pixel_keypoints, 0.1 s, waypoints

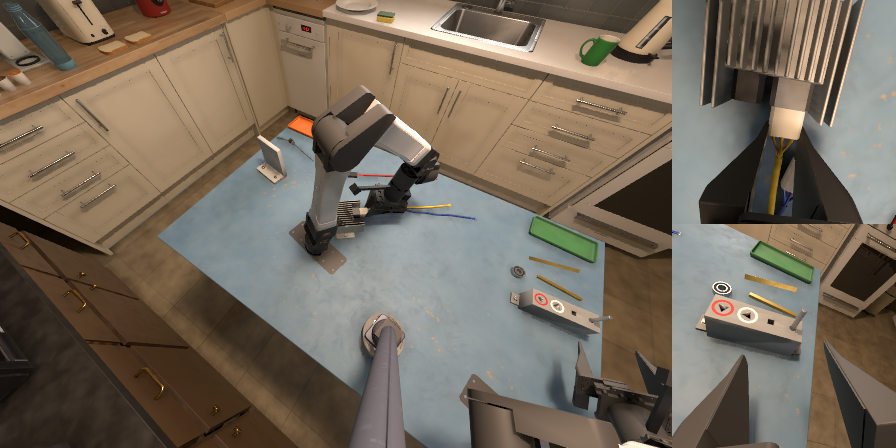R 541 254 444, 47 -41 78, 84 -6 -54, 75. L 102 -43 729, -26 52 81, -7 -85 52, 29. Camera 1430, 0 -52 -86

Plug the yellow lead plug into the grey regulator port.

L545443500529472497530486503
